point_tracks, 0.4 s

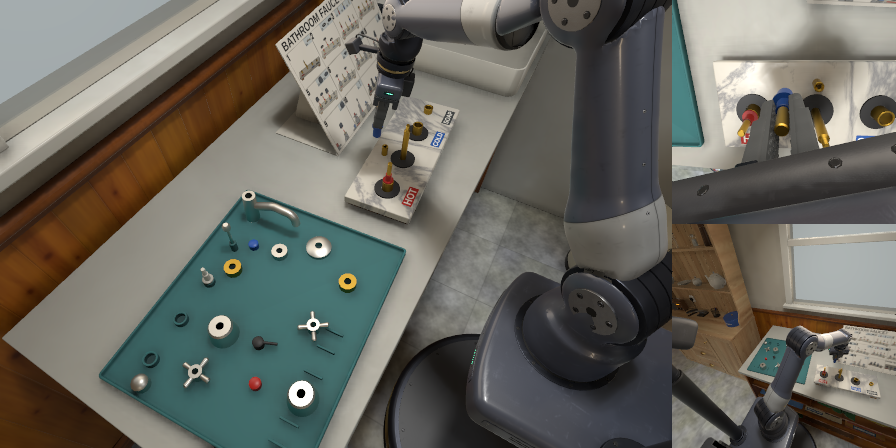R 90 -220 869, -13 57 81, 16 -80 59, 12. Base. Camera 749, -2 -59 -81
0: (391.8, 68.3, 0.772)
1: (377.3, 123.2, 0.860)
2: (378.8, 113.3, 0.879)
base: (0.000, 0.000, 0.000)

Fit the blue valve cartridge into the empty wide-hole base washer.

0: (430.6, 42.5, 0.816)
1: (413.2, 95.4, 0.908)
2: (413.8, 89.8, 0.920)
